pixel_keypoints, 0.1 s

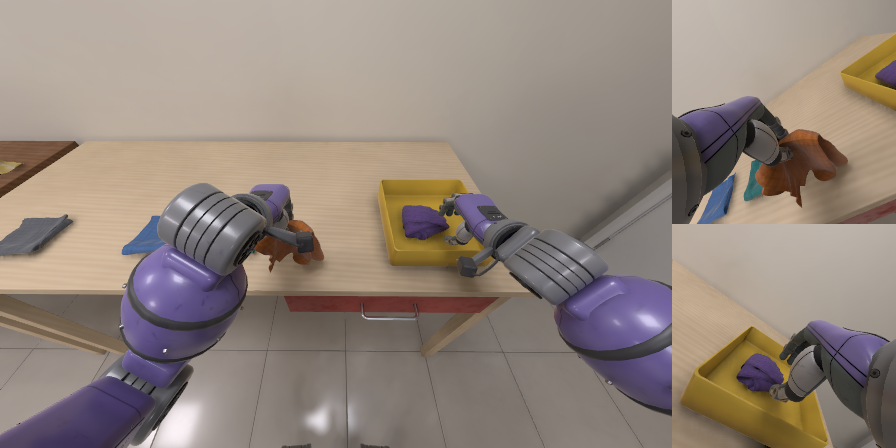R 242 2 486, -1 27 96, 0 -96 27, 44, tips 15 17 124, 21 76 125, 4 76 125, -12 77 122. L -99 4 438, 1 47 88, 0 88 -47, 3, tips 15 -38 124, 21 -55 126, 4 -55 125, -13 -50 122. Base. Head 0 48. Camera 1291, 0 -67 -74

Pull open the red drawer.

R645472500612520502608481498t500500500i500500500m500501500r500501500 L432446500448508503450496497t500498499i500502499m500501500r501500499 B500500500
